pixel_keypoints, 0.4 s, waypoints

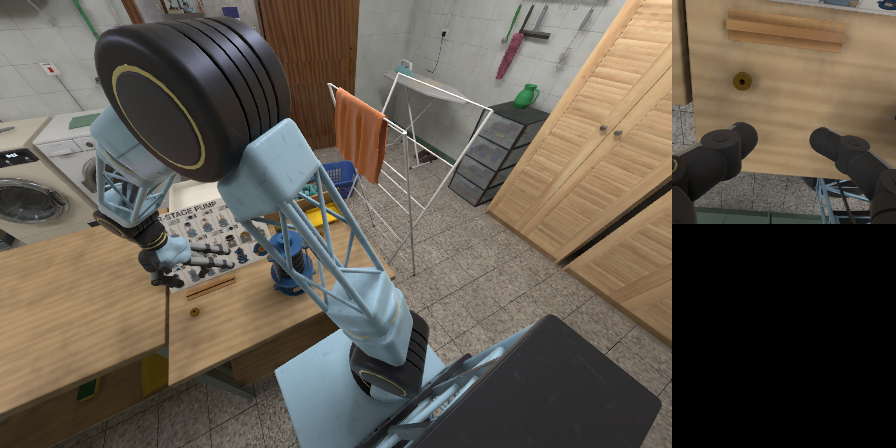R -460 168 704, 2 68 73, 86 -38 33, 42, tips 0 -34 176, 30 125 157, 0 31 178, -30 124 157. Base. Camera 1631, 0 -68 -73

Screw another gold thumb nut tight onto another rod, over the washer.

R334598626345628614361617608t500500500i500499501m500500500r500500500 B500500500
